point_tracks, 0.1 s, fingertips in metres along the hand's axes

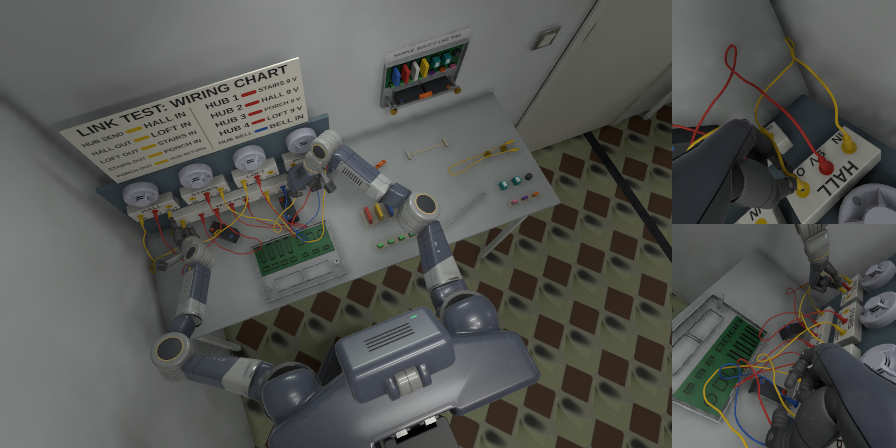R -90 -98 1320, 18 28 94, -94 33 8, 14, tips 17 26 107, 17 67 108, 7 44 74, -10 41 66, -21 39 60. L -530 -5 1365, -52 -79 33, 19 -48 -86, 0, tips 15 -39 125, 16 -56 126, 6 -45 64, -10 -43 56, -22 -42 52. Base. Camera 1474, -3 -36 -93
0: (296.0, 176.9, 1.207)
1: (311.4, 189.9, 1.319)
2: (301.3, 193.5, 1.321)
3 thumb: (0.017, 0.026, 0.107)
4 index: (0.017, 0.067, 0.108)
5 middle: (0.007, 0.044, 0.074)
6 ring: (-0.010, 0.041, 0.066)
7 little: (-0.021, 0.039, 0.060)
10: (186.7, 251.6, 1.325)
11: (171.4, 220.0, 1.356)
12: (172.3, 223.0, 1.373)
13 thumb: (0.015, -0.039, 0.125)
14 index: (0.016, -0.056, 0.126)
15 middle: (0.006, -0.045, 0.064)
16 ring: (-0.010, -0.043, 0.056)
17 little: (-0.022, -0.042, 0.052)
base: (0.000, 0.000, 0.000)

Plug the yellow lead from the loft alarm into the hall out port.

0: (296.1, 176.8, 1.207)
1: (311.4, 189.8, 1.319)
2: (301.4, 193.4, 1.322)
3 thumb: (0.018, 0.026, 0.107)
4 index: (0.018, 0.067, 0.108)
5 middle: (0.007, 0.043, 0.074)
10: (186.5, 249.7, 1.327)
11: (171.3, 218.3, 1.359)
12: (172.3, 221.4, 1.376)
13 thumb: (0.016, -0.049, 0.121)
14 index: (0.018, -0.046, 0.122)
16 ring: (-0.010, -0.042, 0.057)
